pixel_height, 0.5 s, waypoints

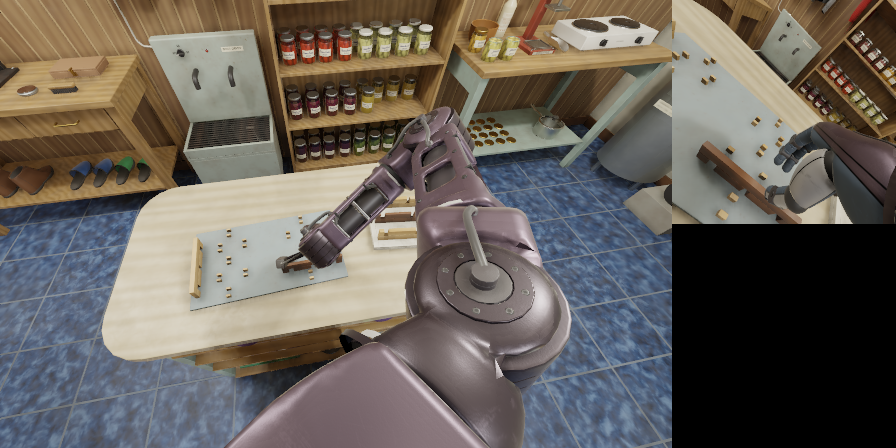R -61 586 330, 0 100 0, -21 0 98, 23, tips 12 21 105, 20 57 106, 5 57 105, -8 34 55, -18 32 49. Base. Head -44 55. Camera 680, 0 82 58, 100 0 0

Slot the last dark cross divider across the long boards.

R309253079500500500501t500500500i500500500m500500500r500500500l500500500 B500500500 E500500
